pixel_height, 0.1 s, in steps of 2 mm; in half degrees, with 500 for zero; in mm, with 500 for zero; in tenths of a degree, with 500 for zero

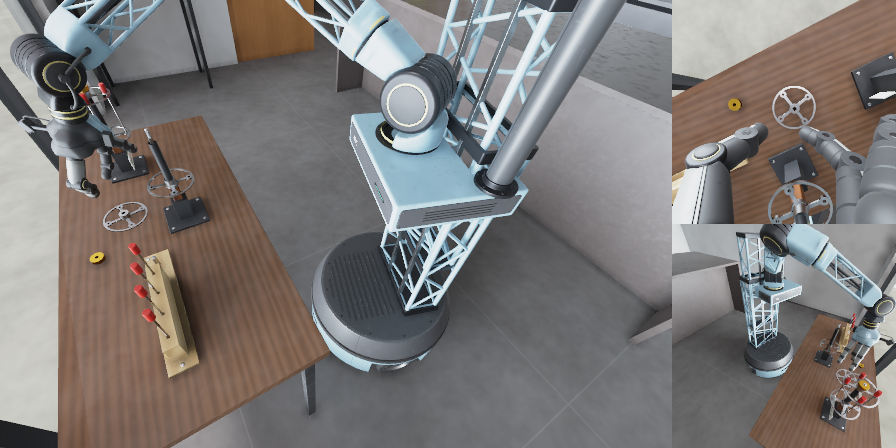R -560 519 573, -20 98 0, -2 0 100, 42, tips 0 -34 176, 30 122 159, 0 31 178, -30 125 156. Base. Camera 1422, 4 75 66, 100 -5 0

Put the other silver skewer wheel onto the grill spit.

R108190426500502500501t500500500i500503497m500500500r500500500 B500500500
